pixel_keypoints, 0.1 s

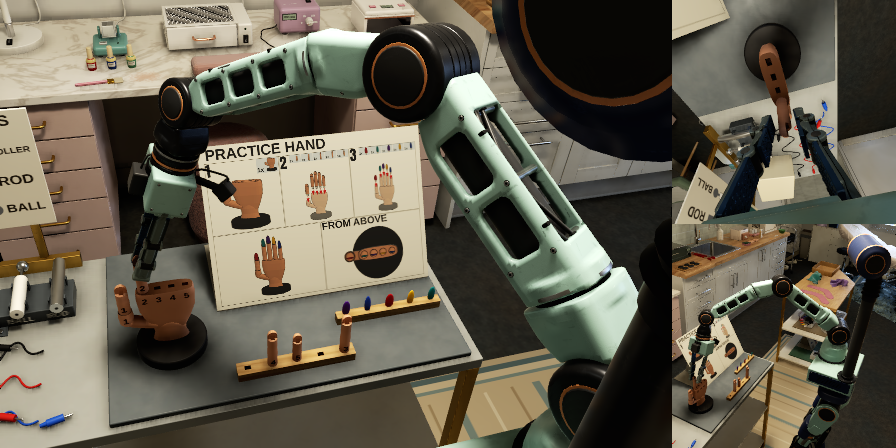R -298 56 1000, -38 78 50, 28 61 -74, 30. Base. Camera 901, 5 -78 -63

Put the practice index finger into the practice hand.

R327460501306536503308570498 B500500500
